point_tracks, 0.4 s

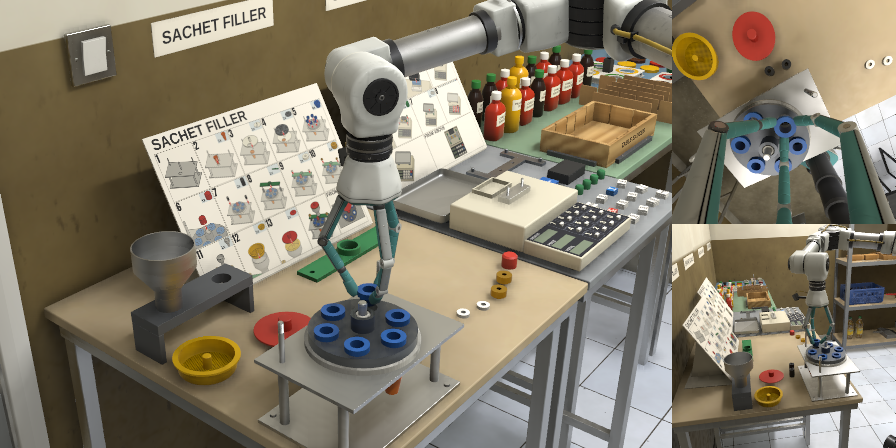R 45 92 1214, 1 90 44, 99 6 -14, 27, tips 0 -18 199, 19 11 199, -16 10 199. Base. Camera 776, -1 -90 -44
0: (367.9, 211.1, 1.161)
1: (350.7, 287.6, 1.217)
2: (383.8, 289.9, 1.211)
3: (0.000, -0.018, 0.199)
4: (0.019, 0.011, 0.199)
5: (-0.016, 0.010, 0.199)
base: (0.000, 0.000, 0.000)

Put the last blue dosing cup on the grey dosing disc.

0: (363.2, 221.3, 1.165)
1: (354.4, 297.0, 1.222)
2: (376.8, 298.0, 1.217)
3: (0.000, -0.006, 0.195)
4: (-0.001, -0.001, 0.191)
5: (0.002, 0.000, 0.192)
